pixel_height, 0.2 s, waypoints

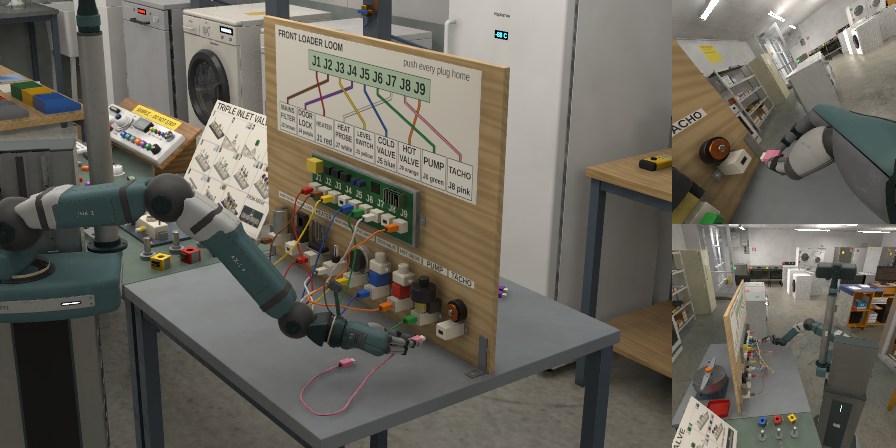R 146 919 1894, 83 31 46, 48 0 -87, 6, tips 17 31 125, 16 59 126, 6 45 63. Base. Camera 995, 0 33 94, 100 1 0

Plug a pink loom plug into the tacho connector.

R417338075500498500494t500516495i502483494m500499500 B500500500
